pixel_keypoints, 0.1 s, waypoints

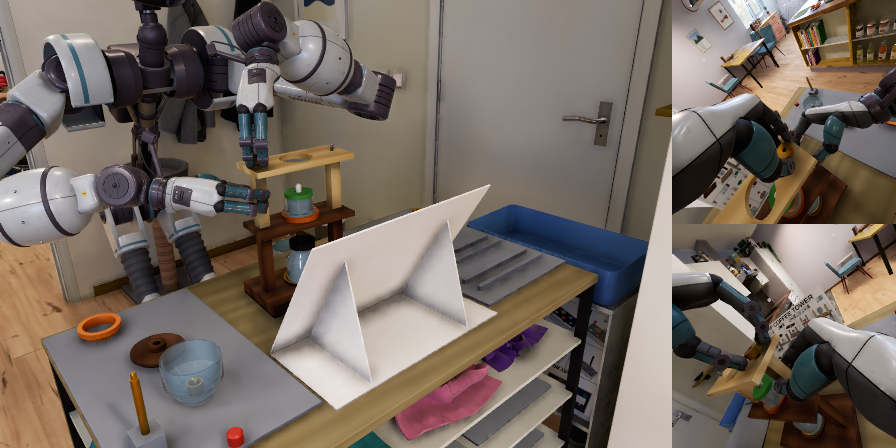R -158 -58 1061, 81 0 59, 56 29 -77, 18, tips 21 39 153, 28 76 154, 6 77 154. L -153 -135 1035, 3 92 39, -11 -38 92, 30, tips 22 -33 153, 34 -83 154, 9 -83 154. Base. Camera 588, -3 -93 -38

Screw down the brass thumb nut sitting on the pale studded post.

R362453501418454496422459506t506535486i501474489m500492497 L414301500415392492425398506t500497500i500504500m500504500 B500500500
